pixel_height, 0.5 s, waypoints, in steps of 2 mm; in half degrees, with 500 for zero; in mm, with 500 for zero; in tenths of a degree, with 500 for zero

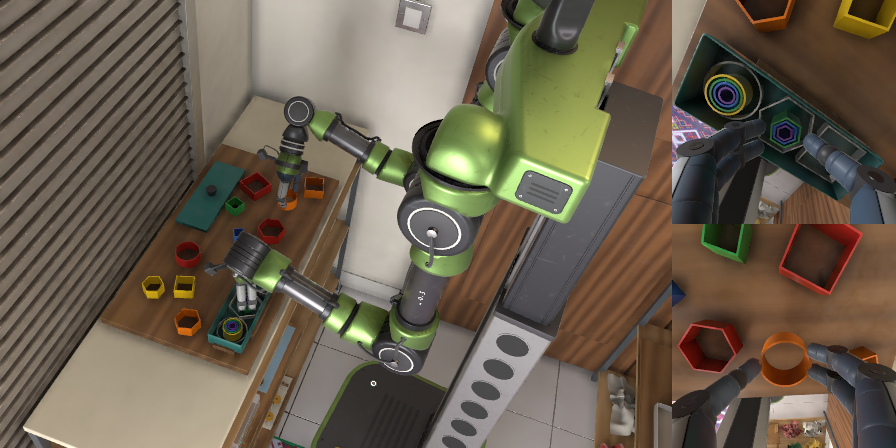R 6 1237 1169, 1 100 2, 27 -2 96, 44, tips 0 -31 145, 12 30 146, -12 31 147. L -75 1243 857, 1 100 -2, -20 2 98, 38, tips 0 28 145, 12 -26 146, -12 -27 147. Base. Camera 2162, 8 75 66, 99 -11 0

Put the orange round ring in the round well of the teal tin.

R262243475501466500485t500509498i500492498m500493499 L154304491501464501500t500501501i500500500m500500500 B500500500
